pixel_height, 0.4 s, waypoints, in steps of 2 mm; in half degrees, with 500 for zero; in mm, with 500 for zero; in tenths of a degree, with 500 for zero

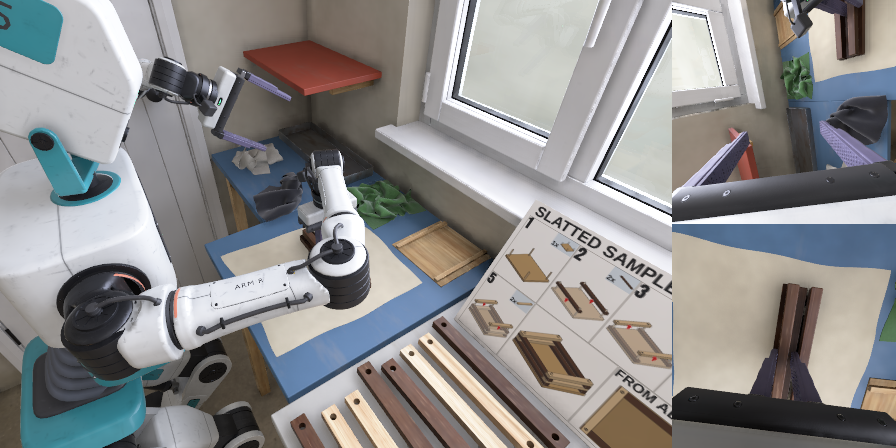R -23 661 682, 0 100 -1, 85 0 53, 24. L -162 405 897, 70 57 43, -49 82 -30, 128. Base. Camera 1452, 0 63 77, 100 1 0

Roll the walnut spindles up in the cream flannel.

R330247410500500500500 L276130513493500513466 B500500500
